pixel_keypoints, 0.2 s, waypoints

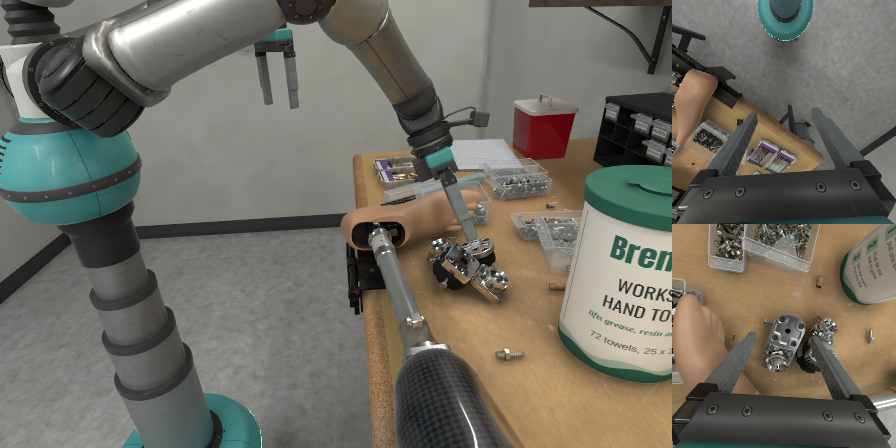R 217 0 698, 43 87 23, -12 31 -94, 80. L -118 -263 884, 8 89 46, -70 -28 66, 80. Camera 1311, -8 -89 -46

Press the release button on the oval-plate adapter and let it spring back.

R601402500 L436224500
